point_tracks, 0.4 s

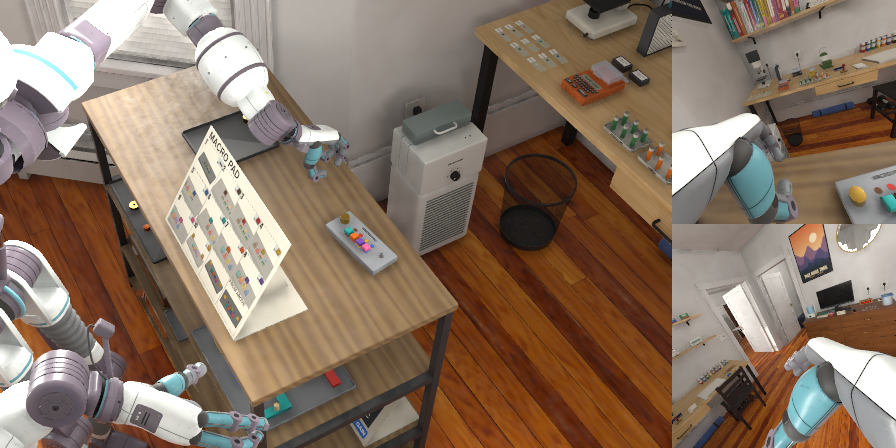R -168 268 1340, 59 -2 81, 69 53 -49, 119, tips 21 -14 152, 30 130 154, 6 130 155. L -15 -136 2243, 19 73 66, -69 58 -43, 18, tips 24 -31 133, 26 -85 135, 9 -55 93. Base. Camera 1702, 2 -66 -75
0: (166.5, 413.8, 1.243)
1: (197.0, 370.5, 1.374)
2: (254.5, 427.6, 1.306)
3: (0.021, -0.014, 0.152)
4: (0.030, 0.130, 0.154)
5: (0.006, 0.130, 0.155)
10: (319.5, 132.5, 2.163)
11: (324.0, 173.9, 2.234)
12: (334.2, 165.7, 2.251)
13: (0.024, -0.031, 0.133)
14: (0.026, -0.085, 0.135)
15: (0.009, -0.055, 0.093)
base: (0.000, 0.000, 0.000)

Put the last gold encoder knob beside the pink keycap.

0: (167.1, 414.7, 1.243)
1: (197.5, 371.4, 1.374)
2: (254.9, 428.7, 1.306)
10: (290.4, 110.4, 2.233)
11: (305.4, 152.3, 2.287)
12: (314.3, 143.4, 2.305)
14: (0.026, -0.084, 0.135)
15: (0.009, -0.054, 0.093)
